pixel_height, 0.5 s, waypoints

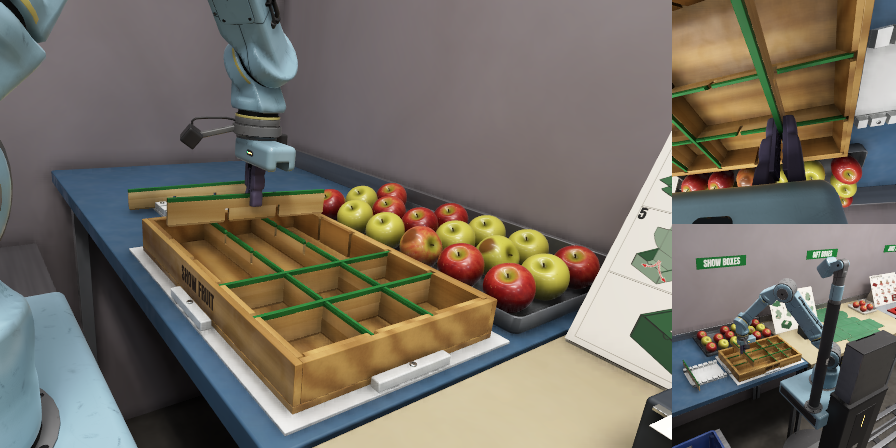R -108 199 730, -3 100 -2, -59 0 81, 4. Base. Camera 299, 2 30 95, 100 -8 0

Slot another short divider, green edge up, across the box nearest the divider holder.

R253201091500500500496 B500500500
